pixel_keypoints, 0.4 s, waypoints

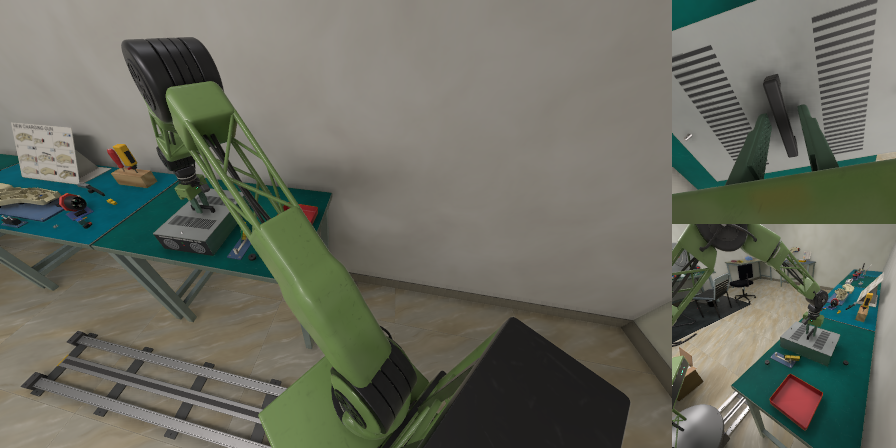R -563 -62 957, 0 74 67, -18 66 -73, 36. Camera 693, 0 -74 -67

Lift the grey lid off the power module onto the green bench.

R356442502369475488367479515
